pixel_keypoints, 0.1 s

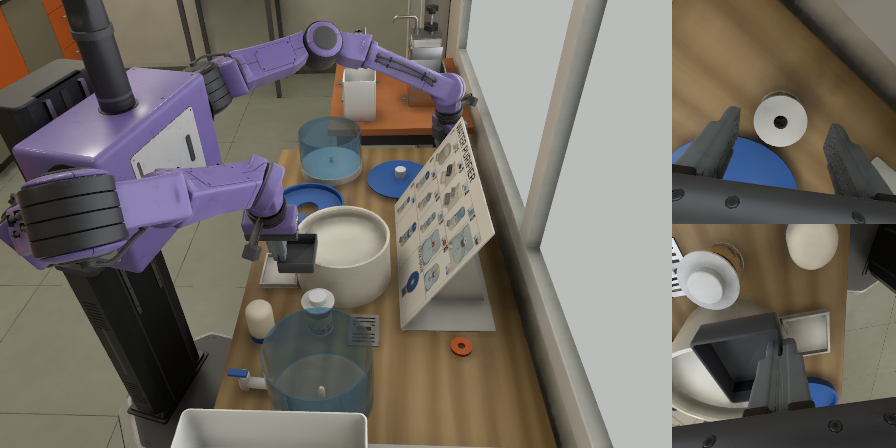R -110 55 1003, 7 58 81, -100 0 9, 2. L 319 -190 1431, 19 71 68, 44 55 -70, 78. Base. Camera 850, -5 -77 -63

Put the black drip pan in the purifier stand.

R409463545426518541418518540 L611342500
